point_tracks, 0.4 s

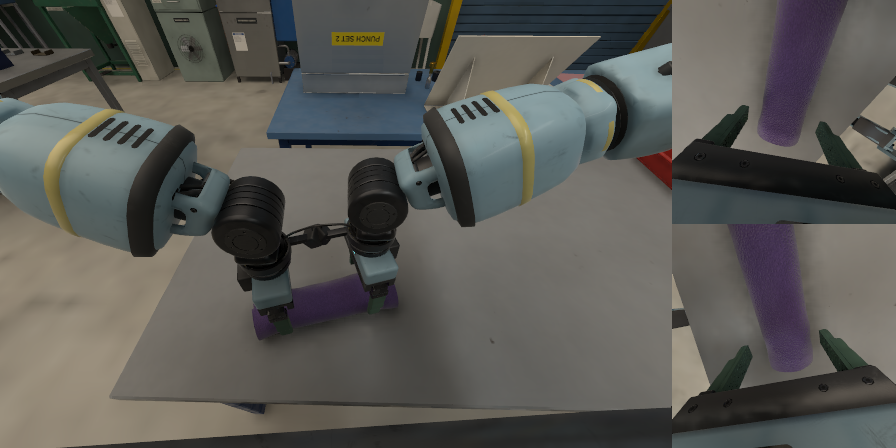R 51 107 447, 1 68 73, -25 -71 66, 94. L -95 133 425, 0 67 74, 25 72 -65, 94. Base. Head -3 48. Camera 475, 0 -67 -74
0: (368.3, 239.9, 0.359)
1: (373.8, 309.5, 0.409)
2: (353.3, 255.9, 0.485)
10: (267.4, 260.2, 0.337)
11: (285.1, 330.7, 0.388)
12: (278.5, 270.7, 0.463)
base: (0.000, 0.000, 0.000)
head: (-0.052, 0.840)

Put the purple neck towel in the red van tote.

0: (368.3, 243.0, 0.364)
1: (373.6, 311.3, 0.415)
2: (353.3, 257.9, 0.490)
10: (268.4, 263.1, 0.341)
11: (285.7, 332.0, 0.393)
12: (279.1, 272.2, 0.467)
